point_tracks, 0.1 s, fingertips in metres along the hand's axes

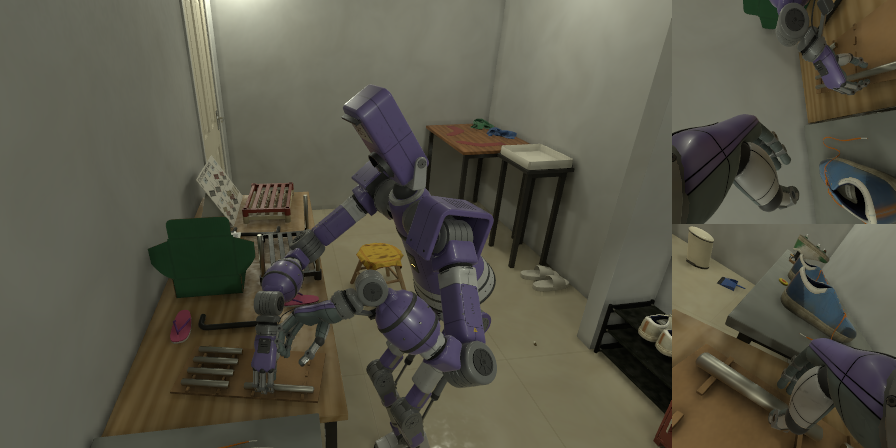R -181 445 1190, 1 90 43, -9 43 -90, 29, tips 15 25 124, 21 69 126, 4 69 125, -12 70 122. L -89 285 919, -43 85 -31, 83 24 -51, 30, tips 15 -24 124, 21 -69 125, 4 -70 125, -13 -70 122. Base. Camera 955, -1 -90 -43
0: (266.9, 348.6, 1.137)
1: (272.3, 375.0, 1.212)
2: (268.3, 388.5, 1.167)
3 thumb: (0.015, 0.025, 0.124)
4 index: (0.021, 0.069, 0.126)
5 middle: (0.004, 0.069, 0.125)
6 ring: (-0.012, 0.070, 0.122)
10: (318.4, 304.1, 0.956)
11: (303.1, 358.9, 0.906)
12: (284.9, 349.8, 0.931)
13 thumb: (0.015, -0.024, 0.124)
14 index: (0.021, -0.069, 0.125)
15 middle: (0.004, -0.070, 0.125)
16 ring: (-0.013, -0.070, 0.122)
base: (0.000, 0.000, 0.000)

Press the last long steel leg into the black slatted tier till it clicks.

0: (267.4, 352.7, 1.144)
1: (272.7, 378.6, 1.218)
2: (268.7, 392.3, 1.174)
3 thumb: (0.015, 0.024, 0.124)
10: (318.3, 304.2, 0.956)
11: (303.0, 359.0, 0.906)
12: (284.8, 349.9, 0.931)
13 thumb: (0.014, -0.024, 0.124)
16 ring: (-0.013, -0.070, 0.121)
